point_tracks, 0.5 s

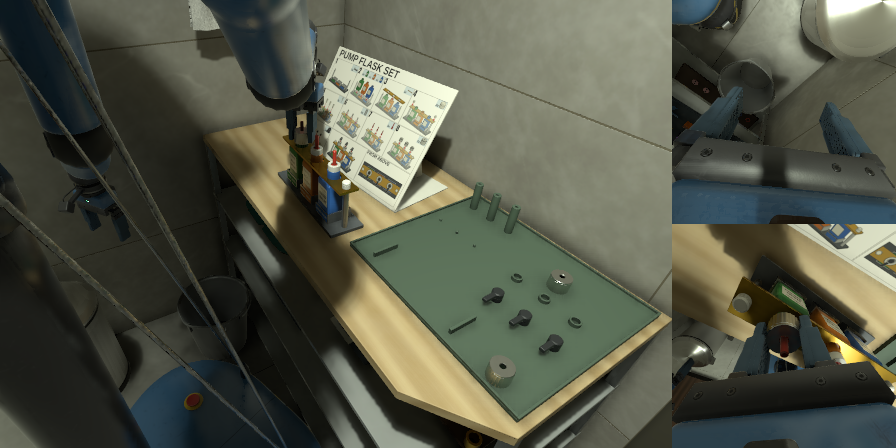R -81 -214 981, -2 79 61, 96 19 -22, 37. L -596 15 1075, -2 79 61, -92 -26 31, 94. Base. Camera 1290, 2 -79 -61
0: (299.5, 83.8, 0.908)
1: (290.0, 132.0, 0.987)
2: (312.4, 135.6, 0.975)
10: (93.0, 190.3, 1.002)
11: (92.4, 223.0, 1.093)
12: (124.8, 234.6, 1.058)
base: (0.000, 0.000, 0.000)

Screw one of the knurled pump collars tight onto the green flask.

0: (299.6, 84.1, 0.907)
1: (295.5, 130.5, 0.996)
2: (307.3, 137.7, 0.966)
